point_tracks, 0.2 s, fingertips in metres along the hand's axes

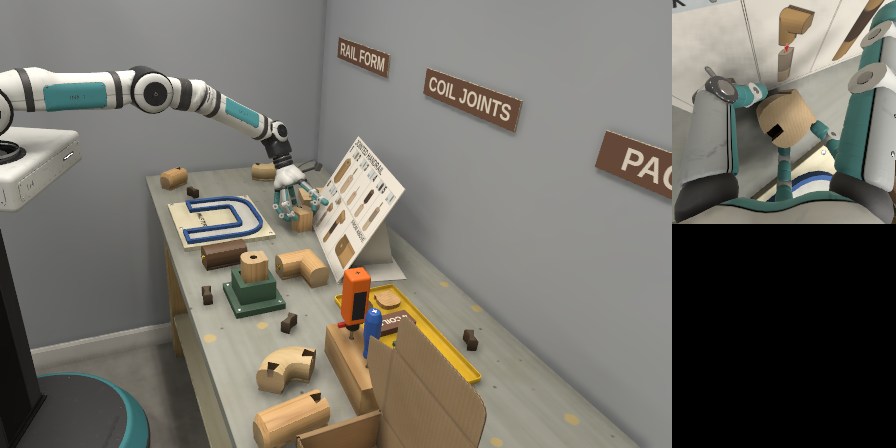R -108 -34 1580, 32 94 13, -83 34 -45, 72, tips 0 -44 146, 111 -36 131, 26 35 146, -25 36 146, -110 -36 132. Base. Camera 1520, 7 -89 -45
0: (287.0, 174.8, 1.565)
1: (312.7, 207.0, 1.600)
2: (287.0, 217.0, 1.559)
3 thumb: (0.000, -0.044, 0.146)
4 index: (0.111, -0.036, 0.131)
5 middle: (0.026, 0.035, 0.146)
6 ring: (-0.025, 0.036, 0.146)
7 little: (-0.110, -0.036, 0.132)
base: (0.000, 0.000, 0.000)

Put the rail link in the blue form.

0: (287.1, 174.8, 1.565)
1: (311.6, 207.4, 1.599)
2: (288.2, 216.5, 1.561)
3 thumb: (0.000, -0.041, 0.146)
4 index: (0.113, -0.037, 0.129)
5 middle: (0.024, 0.033, 0.146)
6 ring: (-0.024, 0.032, 0.146)
7 little: (-0.113, -0.037, 0.129)
